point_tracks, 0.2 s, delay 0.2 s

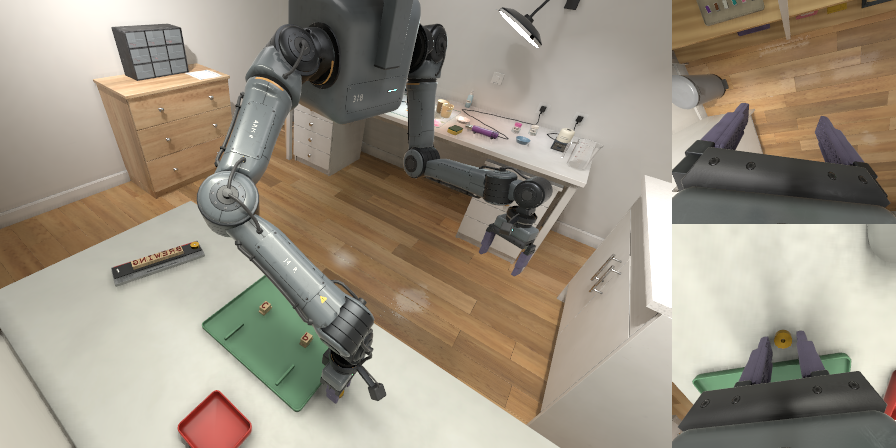R 6 373 744, -10 77 62, -59 46 -66, 36. L 456 99 908, -13 85 51, -53 -50 69, 94. Base. Camera 1580, 10 -77 -63
0: (344.0, 359.9, 0.669)
1: (344.8, 377.4, 0.762)
2: (330.4, 396.8, 0.725)
10: (516.8, 222.0, 0.846)
11: (481.8, 247.4, 0.947)
12: (517.6, 270.9, 0.869)
base: (0.000, 0.000, 0.000)

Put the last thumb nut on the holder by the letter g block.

0: (343.1, 363.0, 0.677)
1: (342.2, 382.6, 0.765)
2: (331.7, 396.7, 0.738)
10: (516.9, 222.0, 0.846)
11: (481.8, 247.4, 0.947)
12: (517.6, 271.0, 0.869)
